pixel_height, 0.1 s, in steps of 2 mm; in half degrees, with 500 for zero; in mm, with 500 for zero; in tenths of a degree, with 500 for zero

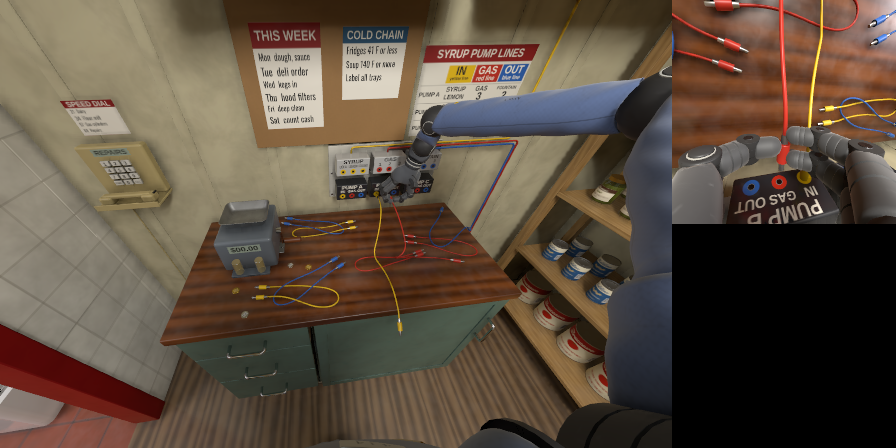R 234 555 793, -27 96 10, -96 -26 -13, 5, tips 0 -15 158, 15 11 160, -15 14 160. Base. Camera 1602, 0 65 76, 100 0 0

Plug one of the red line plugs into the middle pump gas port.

R388199518501500500495t500518488i500485492m500484491 B500500500
